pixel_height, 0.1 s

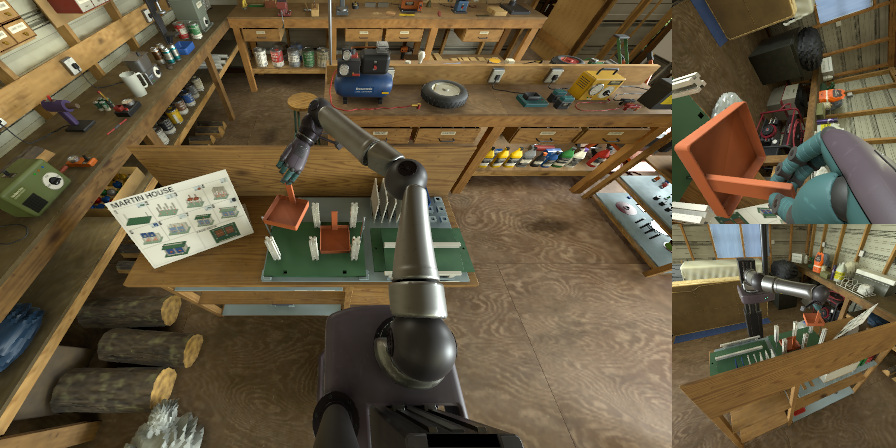R -165 548 554, -57 82 1, -12 -7 -99, 1, tips 16 39 123, 23 57 125, 4 54 126, -9 41 57, -19 35 60. Base. Head 0 56. Camera 887, 0 83 56, 100 0 0

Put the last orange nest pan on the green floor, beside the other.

R287181332501486501499t502530484i497482492m501484491r500500500l501500500
